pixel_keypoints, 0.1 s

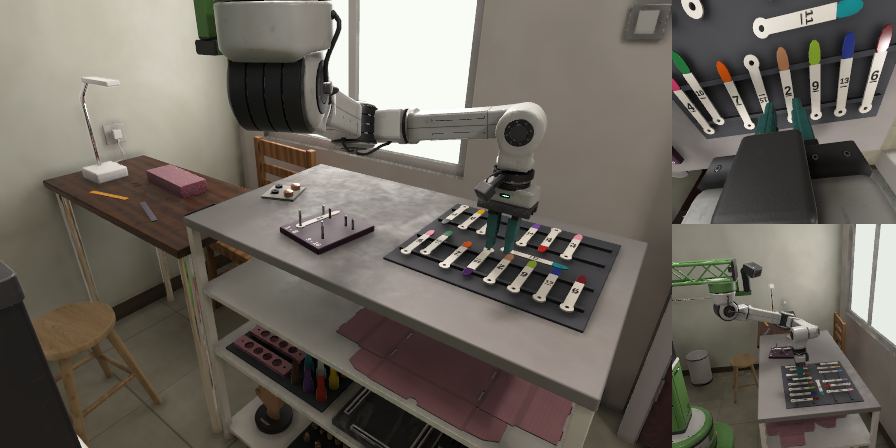R 317 38 832, 0 90 44, 78 27 -56, 24. Base. Camera 1321, -1 -90 -44

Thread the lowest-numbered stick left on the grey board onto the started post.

R674456505654536505676547505 B500500500
